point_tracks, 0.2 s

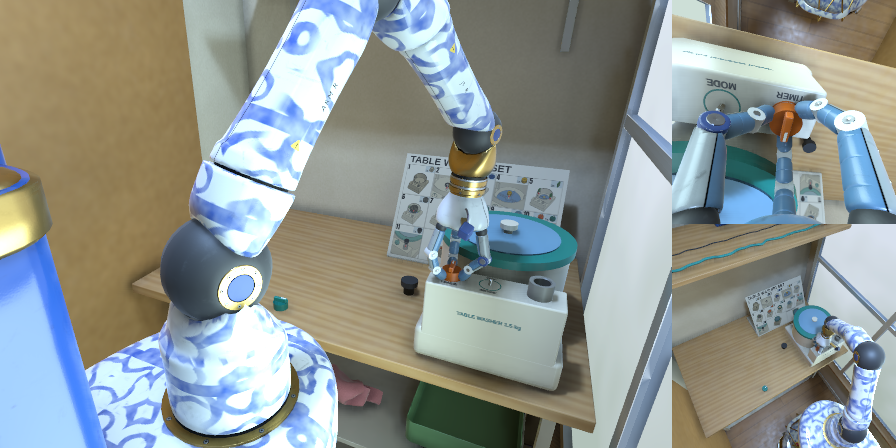R 212 83 784, -4 92 39, -73 -30 61, 25, tips 0 -19 144, 20 10 146, -17 11 145. Base. Camera 569, 0 -92 -39
0: (462.6, 207.2, 0.737)
1: (463.4, 273.7, 0.770)
2: (441.1, 264.7, 0.797)
3: (0.000, -0.019, 0.144)
4: (0.020, 0.010, 0.146)
5: (-0.017, 0.011, 0.145)
base: (0.000, 0.000, 0.000)

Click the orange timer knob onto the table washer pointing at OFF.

0: (462.4, 205.1, 0.735)
1: (460.5, 270.8, 0.772)
2: (443.3, 263.9, 0.793)
3: (0.000, 0.000, 0.133)
4: (-0.006, -0.005, 0.127)
5: (0.008, -0.004, 0.127)
